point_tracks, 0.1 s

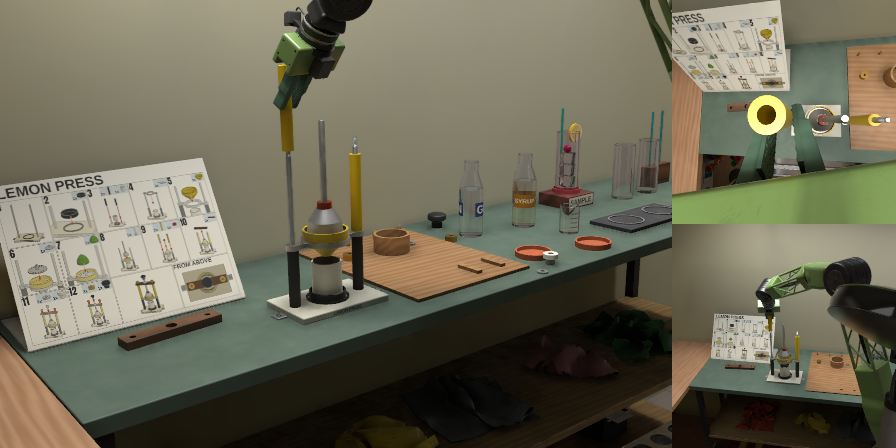R -90 -202 1398, -40 71 58, 66 -21 72, 20. Base. Camera 536, -3 -97 -25
0: (310.0, 48.1, 1.328)
1: (274.9, 107.4, 1.383)
2: (291.1, 104.9, 1.412)
base: (0.000, 0.000, 0.000)

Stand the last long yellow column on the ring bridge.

0: (310.5, 59.3, 1.333)
1: (277.5, 117.6, 1.391)
2: (289.6, 115.5, 1.413)
